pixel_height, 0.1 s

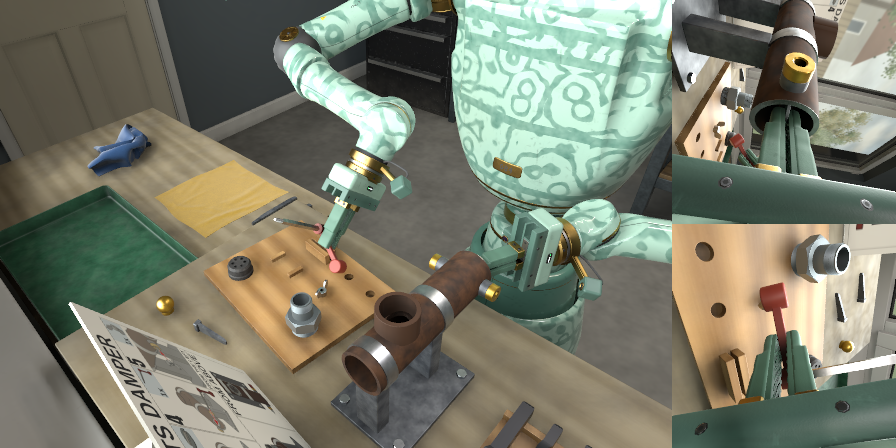R -40 516 619, -49 76 -43, -47 -65 -60, 7. L 167 479 498, -93 0 -36, 0 -100 0, 1. Base. Camera 609, -3 62 79, 100 5 0

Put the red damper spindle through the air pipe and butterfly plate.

R337237093515462530493 L473268130500500500499 B500500500
